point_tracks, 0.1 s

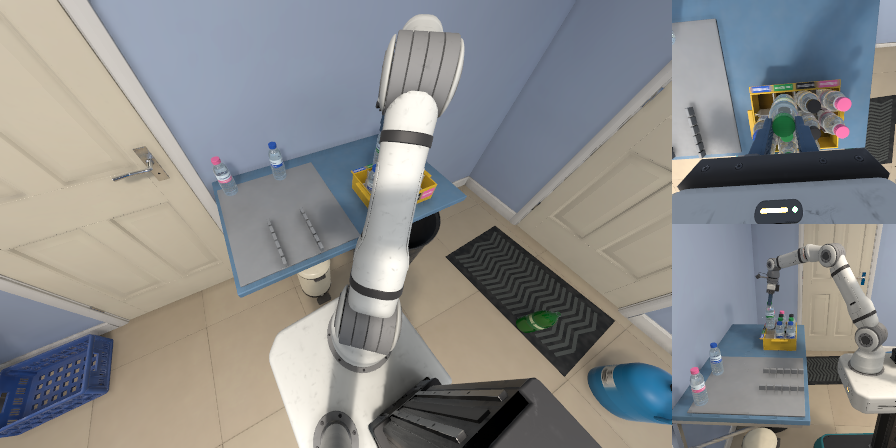R 178 -334 774, -6 49 87, 89 -36 27, 30. Base. Camera 692, 0 -60 -80
0: (397.3, 91.7, 0.669)
1: (380.5, 128.1, 0.767)
2: (392.7, 124.6, 0.780)
base: (0.000, 0.000, 0.000)

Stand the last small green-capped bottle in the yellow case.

0: (395.7, 95.7, 0.679)
1: (381.0, 131.0, 0.778)
2: (390.2, 128.2, 0.789)
